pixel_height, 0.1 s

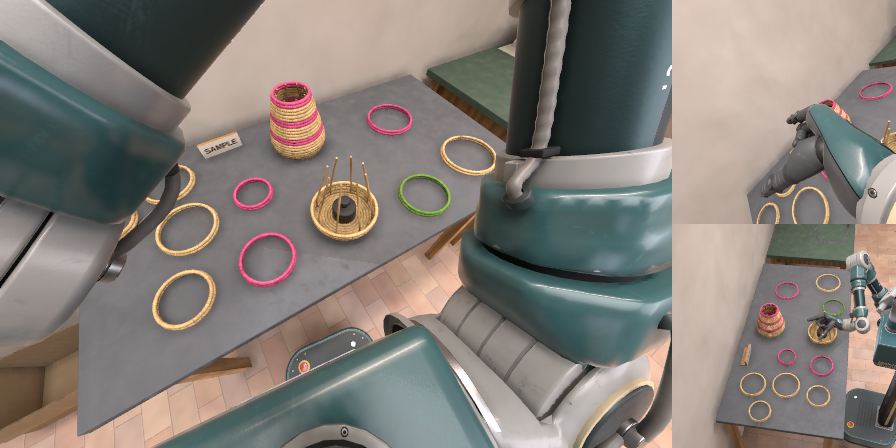R -253 106 218, -84 30 45, 45 -7 89, 72, tips 15 -12 123, 16 105 124, 6 43 74, -10 40 67, -21 39 60. Base. Camera 535, 0 86 50, 100 0 0

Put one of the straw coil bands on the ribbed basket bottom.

R054074429500500500499t500500500i500500500m500500500r500501499l500500500 B471457448
